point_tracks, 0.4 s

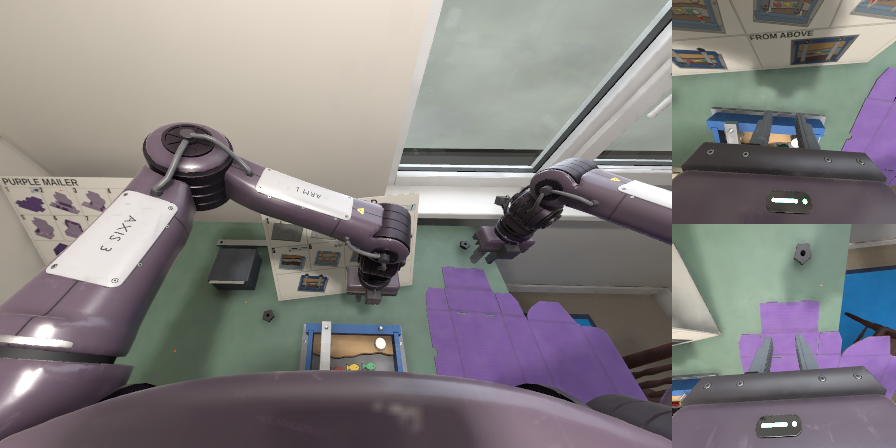R 408 97 626, 0 61 79, 100 2 -2, 32. L 79 188 574, 0 61 79, 100 3 -2, 32. Base. Head 0 52. Camera 688, 0 -61 -79
0: (507.4, 233.1, 0.530)
1: (471.8, 257.5, 0.626)
2: (490.5, 257.9, 0.625)
10: (372.2, 276.2, 0.479)
11: (376.2, 296.6, 0.573)
12: (355.8, 295.9, 0.574)
base: (0.000, 0.000, 0.000)
head: (0.001, 0.909)

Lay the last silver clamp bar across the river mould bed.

0: (507.4, 232.9, 0.531)
1: (471.8, 257.3, 0.627)
2: (490.5, 257.8, 0.626)
10: (342.1, 246.2, 0.454)
11: (352.2, 274.7, 0.544)
12: (330.3, 269.1, 0.554)
